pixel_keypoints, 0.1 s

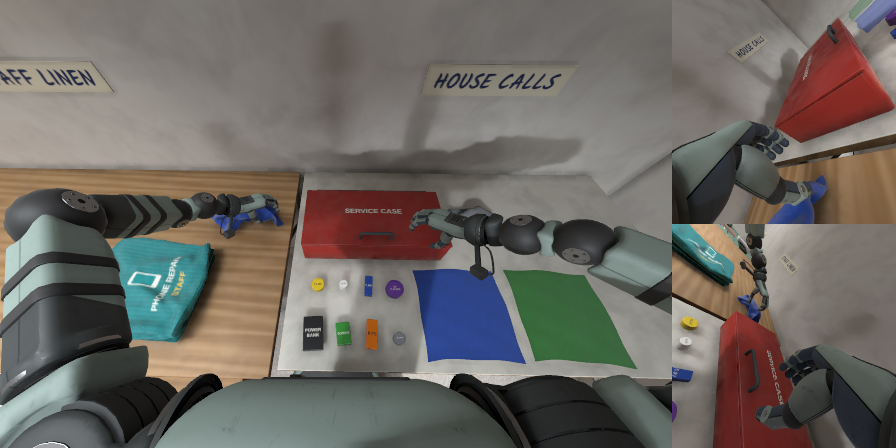R 219 30 571, -19 40 90, -70 -69 17, 52, tips 12 7 104, 18 72 105, 3 72 105, -11 73 102. L -225 -30 761, 23 40 89, -77 63 -8, 52, tips 13 -7 104, 18 -72 105, 3 -72 105, -11 -72 102. Base. Head 0 55. Camera 1517, 0 -57 -82

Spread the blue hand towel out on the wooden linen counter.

R617485500598534499574499501t501500500i500500500m500500500r500500500 L415458547426494542444472540t500500500i500500500m500500500r500501500 E500499
